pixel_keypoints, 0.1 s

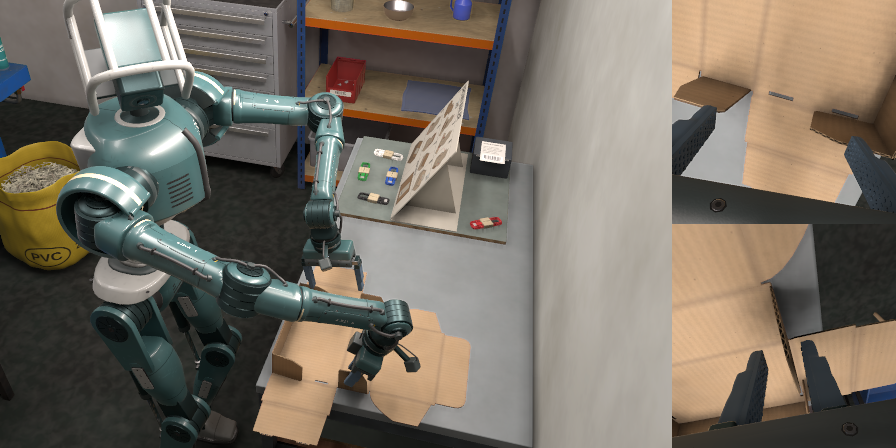R 35 321 1374, -38 66 65, -24 61 -75, 30. L 0 143 1538, 16 79 59, -96 -2 29, 110. Base. Camera 1174, 3 -77 -63

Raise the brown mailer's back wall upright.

R539679501519710501514737501 L491536506479592504526592504 B500500500
